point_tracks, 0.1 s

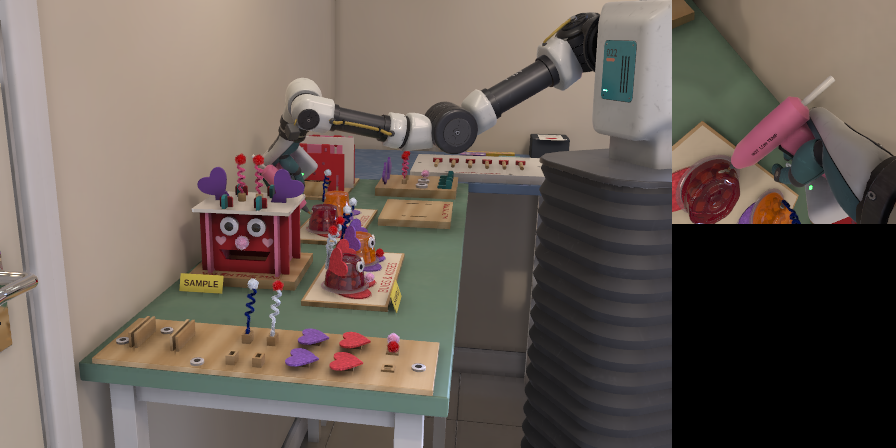R -108 -62 1584, 30 84 45, -95 22 23, 0, tips 11 18 123, 19 32 88, 6 34 88, -8 23 73, -18 25 83. Base. Camera 434, 0 -96 -27
0: (267.0, 145.8, 1.531)
1: (290.1, 193.5, 1.582)
2: (281.6, 195.6, 1.587)
3: (0.011, 0.018, 0.123)
4: (0.019, 0.032, 0.088)
5: (0.006, 0.034, 0.088)
6: (-0.008, 0.023, 0.073)
7: (-0.018, 0.025, 0.083)
base: (0.000, 0.000, 0.000)

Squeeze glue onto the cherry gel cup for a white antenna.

0: (266.7, 146.2, 1.531)
1: (289.8, 193.8, 1.582)
2: (281.2, 195.9, 1.587)
3: (0.011, 0.020, 0.123)
4: (0.019, 0.030, 0.084)
5: (0.006, 0.029, 0.079)
6: (-0.009, 0.024, 0.068)
7: (-0.015, 0.025, 0.081)
